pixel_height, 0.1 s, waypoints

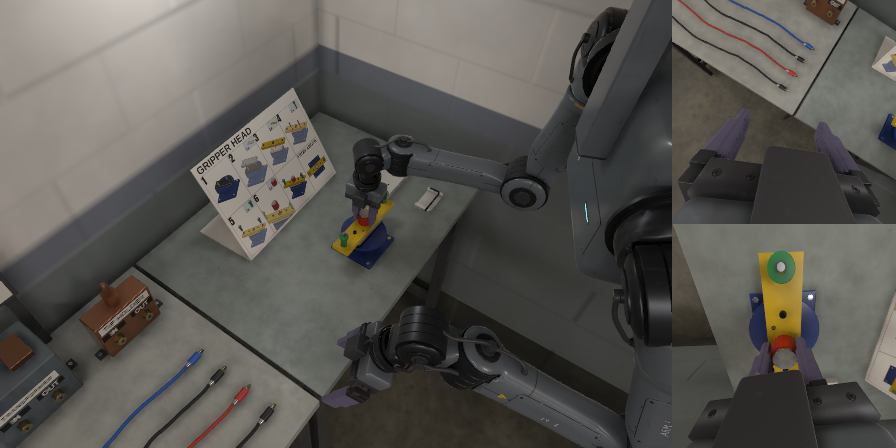R 76 997 886, 0 100 0, -89 0 46, 34. L 7 811 369, -55 82 13, 23 0 97, 94. Base. Camera 1116, 0 76 65, 100 0 0

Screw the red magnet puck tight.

R364215119500576500466 L339370305500500499500 B500500500
